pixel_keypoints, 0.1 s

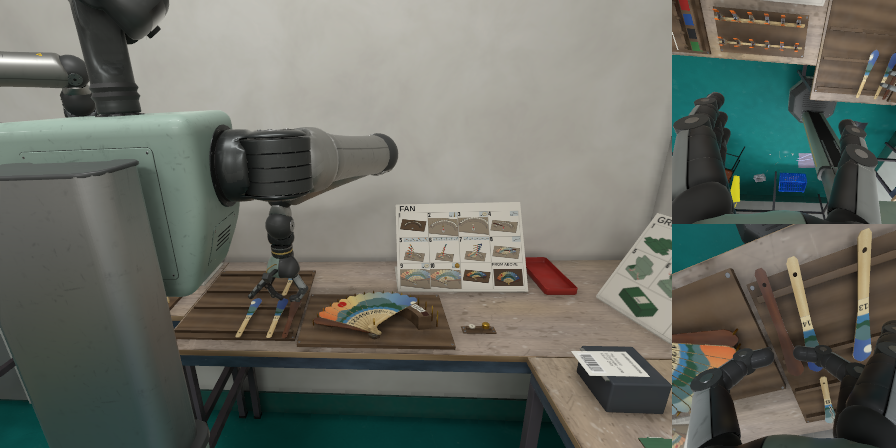R -144 222 1073, 3 94 34, -95 -8 30, 19, tips 0 -20 129, 23 102 129, 0 17 131, -23 103 129. L -648 -97 1022, 5 94 32, 99 -2 -11, 126, tips 0 76 145, 23 -74 147, 0 -74 147, -23 -74 147. Base. Camera 632, -5 -94 -33

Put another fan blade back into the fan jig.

R426556507437613507422610505t500500500i500500500m500500500r500499501 L255381500291445500243447500 B500500500
